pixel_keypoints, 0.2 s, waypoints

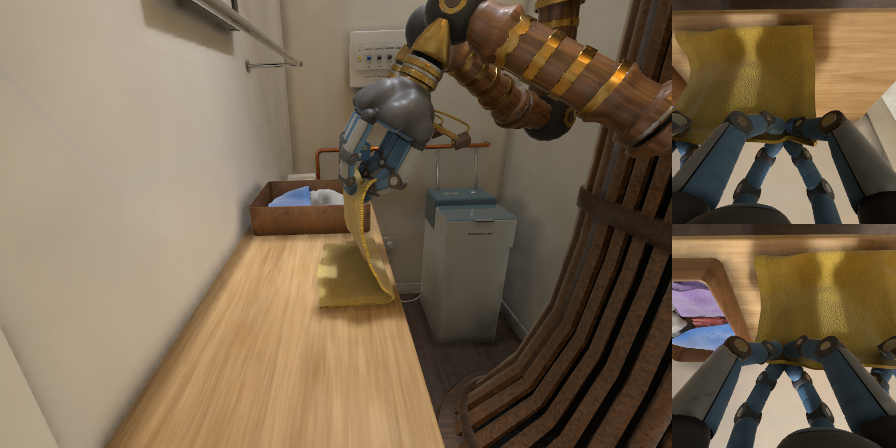R 35 -109 688, -46 83 33, -64 -4 -77, 9, tips 0 -17 178, 14 -2 176, -1 12 175, -11 1 174. L 33 -58 554, -46 82 33, 62 56 -55, 8, tips 0 16 176, 14 3 175, 0 -12 174, -10 -1 173. Base. Camera 1202, -3 -93 -36

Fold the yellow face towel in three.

R535348507512431502507429512t500511494i488502493m501490495r508499495 L543358506515464511507454504t500494496i491496494m500507496r505502497 B500500500
